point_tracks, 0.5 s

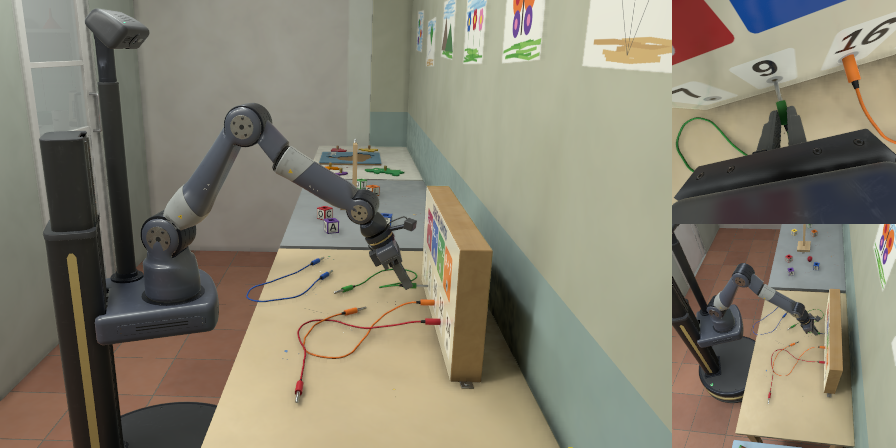R 176 145 1456, 50 83 24, -3 29 -96, 12. Base. Camera 612, 1 -96 -29
0: (382.5, 241.5, 1.428)
1: (405.0, 278.8, 1.472)
2: (406.2, 283.8, 1.441)
base: (0.000, 0.000, 0.000)

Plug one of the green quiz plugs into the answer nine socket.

0: (386.1, 241.5, 1.428)
1: (408.8, 279.8, 1.466)
2: (409.6, 282.9, 1.447)
